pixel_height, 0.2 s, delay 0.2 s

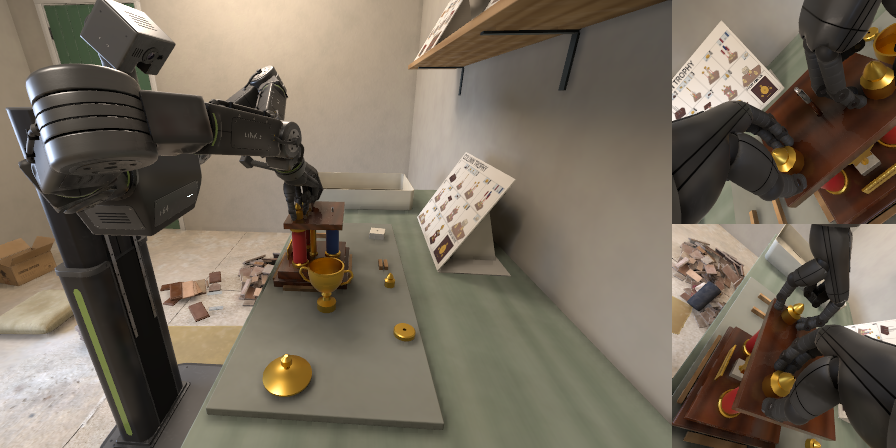R -90 244 679, 0 100 -3, 30 3 95, 31, tips 12 18 104, 20 61 105, 5 61 105, -8 34 55, -18 33 48. L -84 245 790, -2 100 -1, -99 -2 13, 31, tips 13 -17 105, 19 -61 105, 5 -61 106, -8 -34 55, -18 -33 50. Base. Camera 440, 0 37 93, 100 0 0

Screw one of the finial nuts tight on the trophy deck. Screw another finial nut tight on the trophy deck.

R297211197502404502485t500510500i500495500m500489500r500500500l500500502 L304197196502405498484t500490500i500511500m500506500r500500500l500500500 B500500500
